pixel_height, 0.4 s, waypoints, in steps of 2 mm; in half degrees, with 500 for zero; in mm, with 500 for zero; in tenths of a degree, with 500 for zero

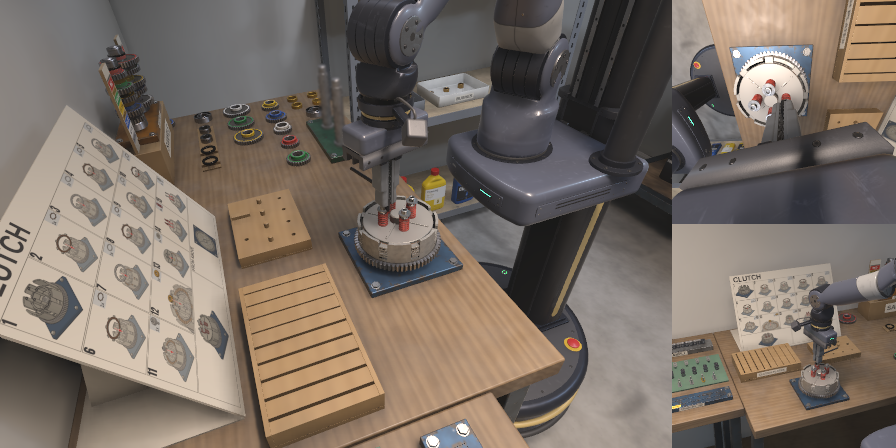R 46 340 483, 0 100 -1, -83 -1 -56, 4. Base. Camera 1344, -5 63 78, 100 8 0

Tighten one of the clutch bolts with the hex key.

R383197501501609499496 B500500500
